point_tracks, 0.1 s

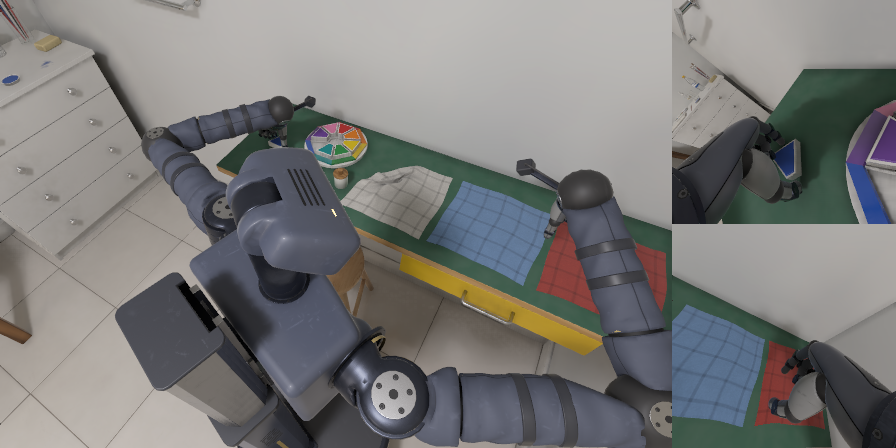R 463 3 780, 5 60 80, 74 -56 38, 25, tips 15 19 125, 15 75 126, 7 44 74, -10 40 66, -21 39 60. L -185 -268 1204, 3 58 82, 54 68 -50, 41, tips 15 -9 124, 15 -85 125, 6 -44 75, -10 -40 66, -21 -39 60. Base. Camera 1643, -5 -60 -80
0: (582.6, 185.2, 0.685)
1: (549.3, 230.3, 0.771)
2: (560.4, 218.3, 0.789)
3: (0.015, 0.019, 0.125)
4: (0.015, 0.075, 0.126)
5: (0.007, 0.044, 0.074)
6: (-0.010, 0.040, 0.066)
7: (-0.021, 0.039, 0.060)
10: (271.8, 110.1, 1.107)
11: (282.5, 146.0, 1.189)
12: (273.9, 135.4, 1.220)
13: (0.015, -0.009, 0.124)
14: (0.015, -0.085, 0.125)
15: (0.006, -0.044, 0.075)
16: (-0.010, -0.040, 0.066)
17: (-0.021, -0.039, 0.060)
base: (0.000, 0.000, 0.000)

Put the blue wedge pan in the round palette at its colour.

0: (582.7, 185.3, 0.685)
1: (549.4, 230.4, 0.771)
2: (560.5, 218.4, 0.789)
5: (0.007, 0.044, 0.073)
10: (271.9, 110.1, 1.107)
11: (282.5, 145.8, 1.190)
12: (274.1, 135.5, 1.219)
13: (0.015, -0.011, 0.124)
14: (0.015, -0.083, 0.125)
